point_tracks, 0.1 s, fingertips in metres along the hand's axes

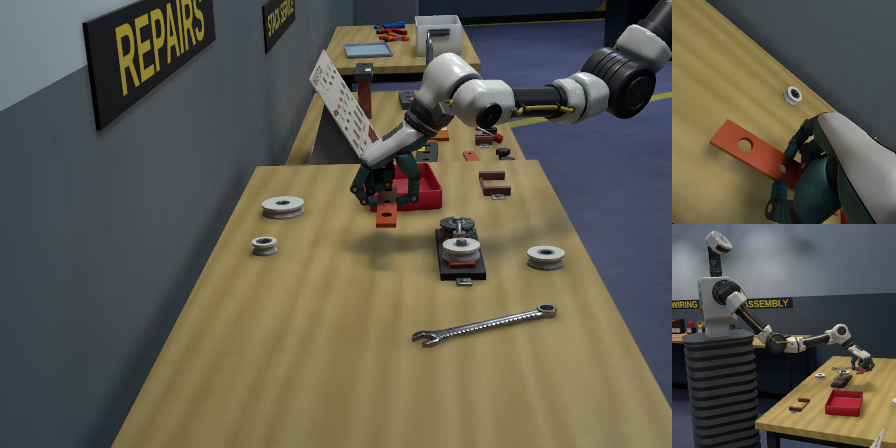R 81 -25 1457, 5 94 33, -100 2 7, 14, tips 17 26 107, 17 66 108, 7 45 63, -10 42 56, -22 42 51. Base. Camera 534, -4 -94 -33
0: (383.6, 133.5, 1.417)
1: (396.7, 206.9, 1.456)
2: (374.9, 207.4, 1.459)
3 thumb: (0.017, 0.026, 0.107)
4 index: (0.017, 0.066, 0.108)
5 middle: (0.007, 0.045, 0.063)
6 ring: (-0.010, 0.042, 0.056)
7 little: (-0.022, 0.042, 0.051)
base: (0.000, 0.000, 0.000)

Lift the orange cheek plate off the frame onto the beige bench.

0: (372.5, 149.3, 1.434)
1: (381.0, 221.6, 1.473)
2: (368.2, 221.8, 1.475)
3 thumb: (0.018, 0.035, 0.103)
4 index: (0.020, 0.054, 0.102)
7 little: (-0.021, 0.041, 0.051)
